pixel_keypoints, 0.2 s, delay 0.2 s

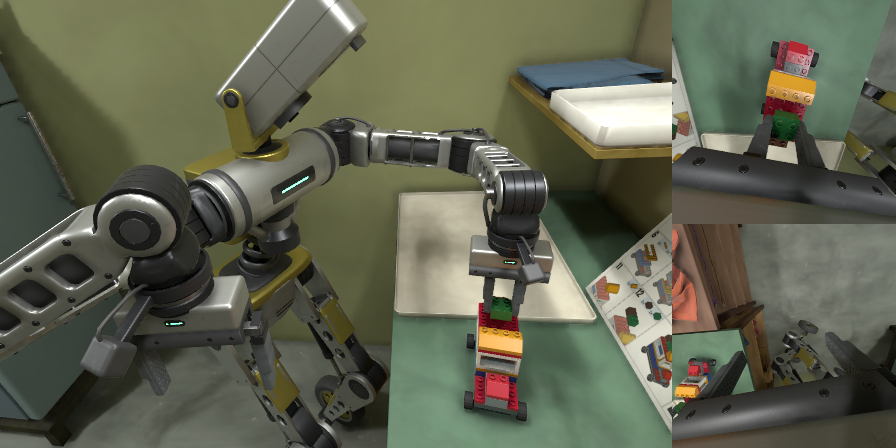R -133 168 413, 10 86 50, -99 8 7, 110. L 274 135 630, 10 86 50, -95 -7 32, 30. Base. Camera 609, -10 -86 -51

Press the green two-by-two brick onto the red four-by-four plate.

L670543517649627512674632518
